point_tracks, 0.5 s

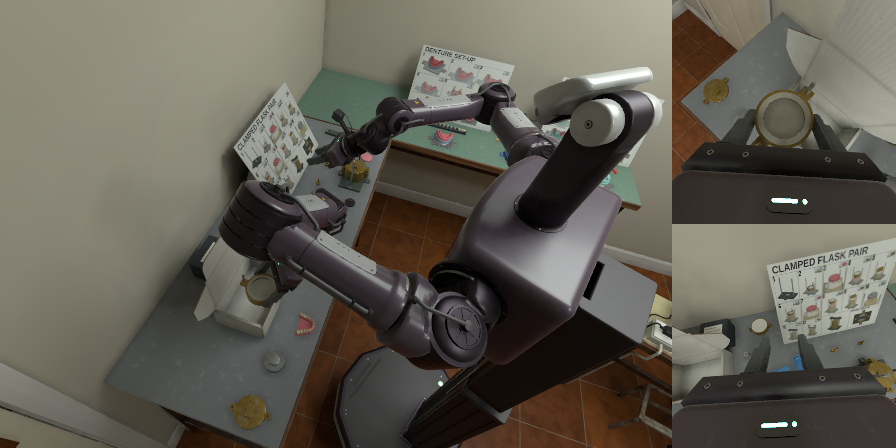R -60 -197 1063, -74 9 67, 45 -68 58, 39. L -181 159 912, -60 63 49, -34 -76 56, 79. Base. Camera 1039, 8 -62 -78
0: (345.6, 145.8, 0.982)
1: (309.6, 161.4, 1.045)
2: (319.4, 149.8, 1.080)
10: (288.7, 258.6, 0.854)
11: (258.4, 270.2, 0.940)
12: (267.5, 304.0, 0.884)
base: (0.000, 0.000, 0.000)

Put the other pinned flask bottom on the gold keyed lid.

0: (346.2, 145.5, 0.983)
1: (310.2, 161.1, 1.046)
2: (320.0, 149.5, 1.081)
10: (289.6, 257.8, 0.854)
11: (259.5, 271.0, 0.937)
12: (267.7, 301.4, 0.887)
base: (0.007, -0.132, 0.002)
